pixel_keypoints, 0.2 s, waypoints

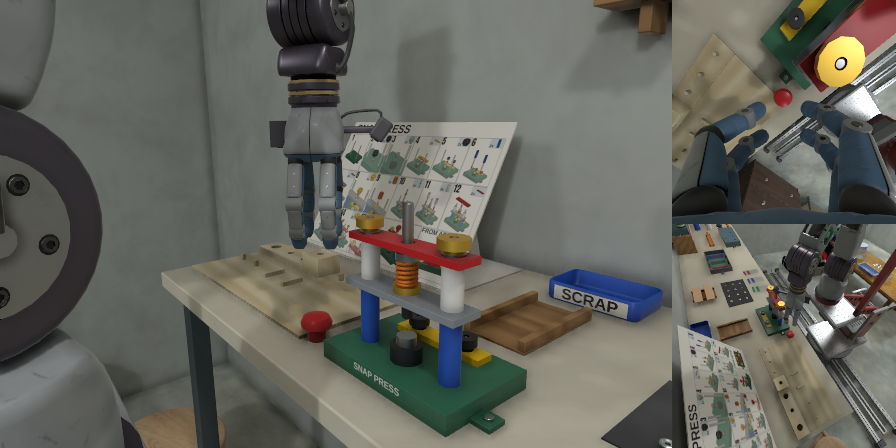R -22 9 588, 2 98 22, -9 22 -97, 38, tips 18 -27 147, 18 27 147, -18 27 146, -18 -27 147. Camera 1104, -2 -97 -22

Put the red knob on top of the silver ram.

R477424524482555525479577520t500500500i500500500m500499500r500500500
